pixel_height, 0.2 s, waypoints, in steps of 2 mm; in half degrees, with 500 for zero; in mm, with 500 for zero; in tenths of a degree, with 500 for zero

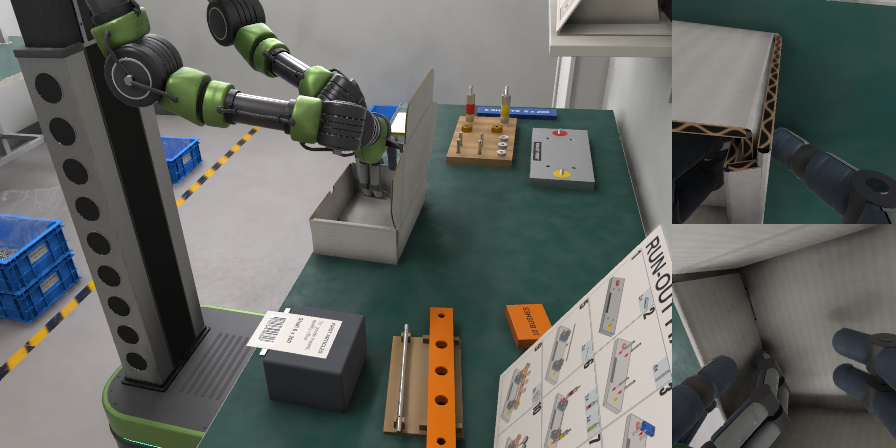R 63 532 1067, 21 90 38, -44 43 -79, 55, tips 0 -36 145, 12 36 146, -12 36 146. L 54 595 1162, 24 97 -8, 30 0 95, 4, tips 0 -2 143, 12 -22 145, -12 -22 146. Base. Camera 1417, -3 51 86, 100 7 0

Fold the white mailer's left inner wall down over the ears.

R396170445502500499499t500500500i500499500m500500500 L385185410500500500496t500479487i500515496m500520493 B500500500
